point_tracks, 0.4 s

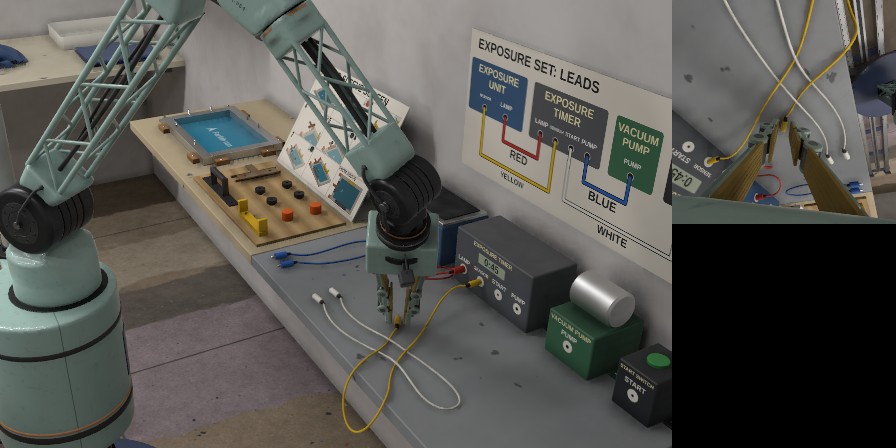R 117 162 1517, 3 64 77, -100 -5 8, 22. Base. Camera 886, 0 -89 -46
0: (399.6, 271.3, 1.425)
1: (408.6, 309.9, 1.515)
2: (386.3, 308.6, 1.519)
base: (0.000, 0.000, 0.000)

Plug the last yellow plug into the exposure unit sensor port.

0: (398.7, 278.4, 1.432)
1: (408.1, 316.5, 1.523)
2: (385.8, 315.2, 1.526)
